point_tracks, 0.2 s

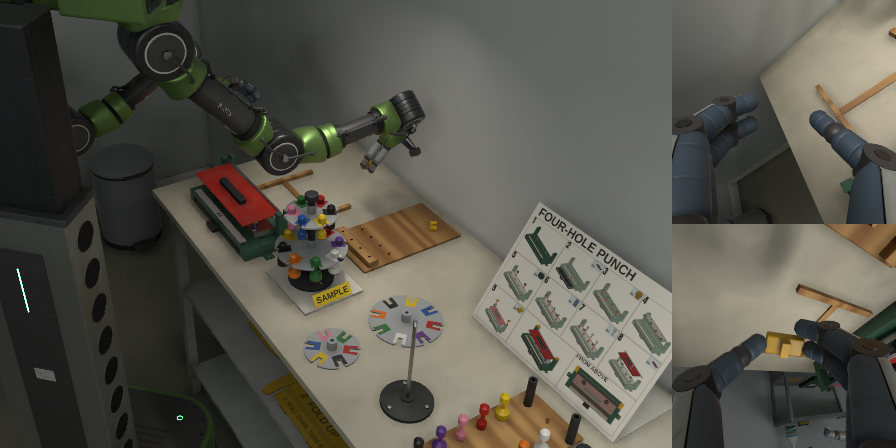R 95 -158 2115, -46 64 62, -45 43 -78, 28, tips 0 -24 145, 12 18 145, -12 23 147. L -220 -306 2138, 70 22 68, 1 95 -32, 46, tips 0 32 146, 12 -31 147, -12 -31 147. Base. Camera 2038, 2 -81 -58
0: (394.5, 130.1, 2.041)
1: (374.9, 159.1, 2.133)
2: (367.3, 165.9, 2.096)
3: (0.000, -0.024, 0.145)
4: (0.012, 0.018, 0.145)
5: (-0.012, 0.023, 0.147)
10: (215.2, 92.6, 2.057)
11: (251.5, 118.6, 2.128)
12: (252.0, 96.2, 2.148)
13: (0.000, 0.032, 0.146)
14: (0.012, -0.031, 0.147)
15: (-0.012, -0.031, 0.147)
base: (0.000, 0.000, 0.000)

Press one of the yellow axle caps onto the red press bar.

0: (381.3, 118.8, 2.046)
1: (349.4, 140.4, 2.125)
2: (346.3, 146.4, 2.099)
3: (0.000, -0.020, 0.144)
5: (-0.012, 0.015, 0.145)
10: (214.4, 96.6, 2.084)
11: (257.1, 116.6, 2.132)
12: (259.5, 92.2, 2.136)
13: (0.000, 0.032, 0.145)
